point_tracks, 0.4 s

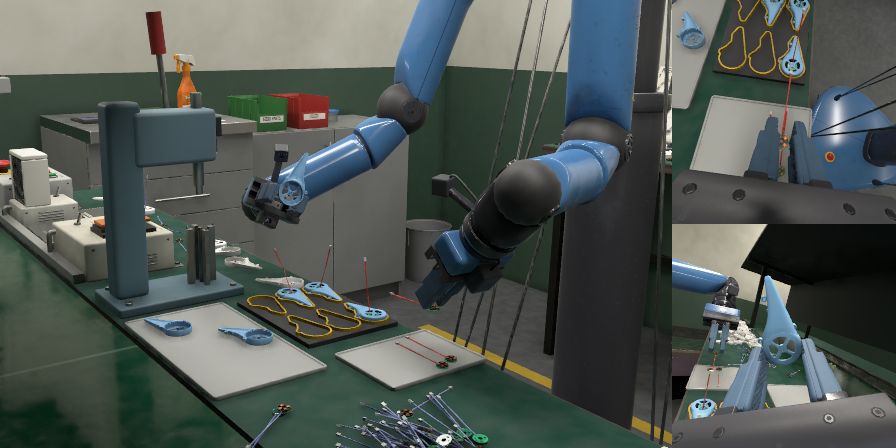R -77 -40 1222, 27 -1 -96, -89 -38 -25, 39. L 130 95 1047, -39 59 71, 83 -10 54, 15. Base. Camera 426, 1 -97 -24
0: (271.4, 200.1, 1.338)
1: (302.9, 204.9, 1.229)
2: (268.8, 190.2, 1.215)
10: (479.1, 242.7, 0.962)
11: (442.1, 291.7, 1.056)
12: (421.9, 295.5, 1.037)
base: (0.000, 0.000, 0.000)

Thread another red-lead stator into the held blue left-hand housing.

0: (271.4, 200.1, 1.337)
1: (291.7, 200.1, 1.224)
2: (280.1, 195.1, 1.219)
10: (418.5, 182.4, 0.971)
11: (386.5, 243.3, 1.057)
12: (370.0, 243.1, 1.044)
